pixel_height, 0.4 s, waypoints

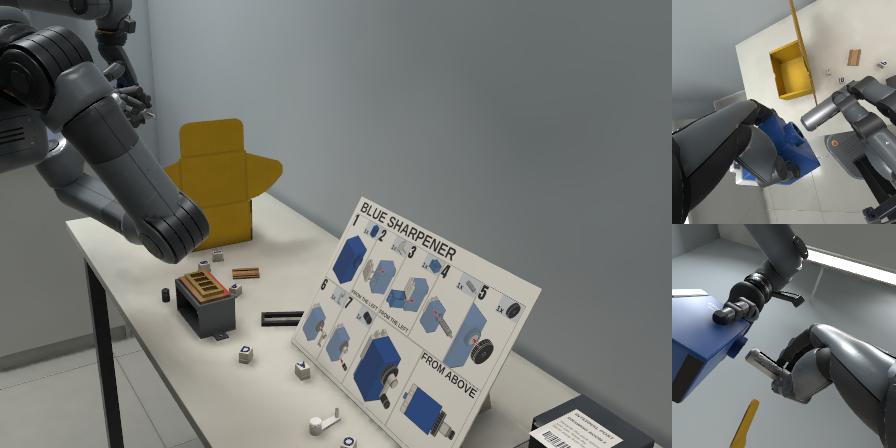R -401 298 1338, 52 23 82, 20 -97 15, 18, tips 17 29 123, 25 64 125, 6 63 124, -14 43 56. L -492 303 1397, -40 79 -47, -41 -61 -68, 51, tips 16 -15 124, 27 -82 125, 6 -83 125, -16 -83 121. Base. Camera 661, 1 37 93, 100 -3 0

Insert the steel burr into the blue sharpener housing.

R136109365499498498485t504527490i499485495m500488495r500499501 L105105359500500500486t507445475i498534491m500520495r496508499 B500500500
